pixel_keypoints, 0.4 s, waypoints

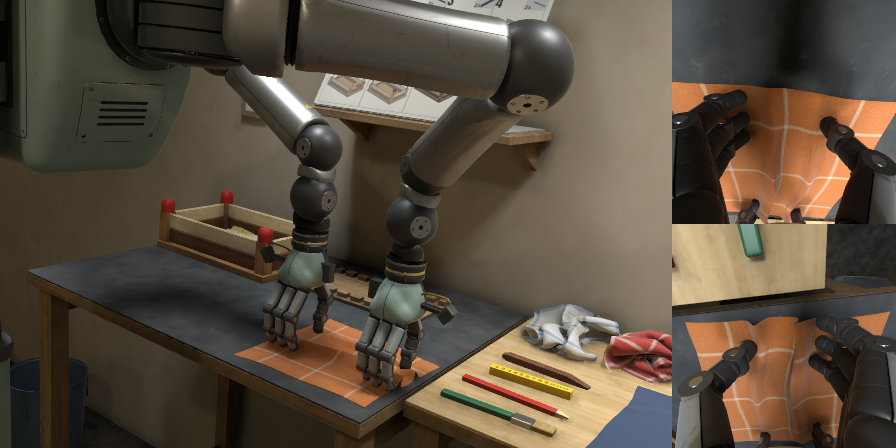R 87 222 1076, -10 97 23, -62 12 -78, 59, tips 0 -37 145, 23 39 147, 0 39 147, -23 33 147. L -59 181 1187, -10 97 23, 62 -12 78, 71, tips 0 46 145, 23 -44 146, 0 -42 147, -23 -43 147. Base. Camera 480, 9 -97 -24

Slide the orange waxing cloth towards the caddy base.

R565597496569697495542716498t500501500i500499500m500498500r500500500 L472550499480643497448660500t500499501i500500500m500498500r500500500 B500500500
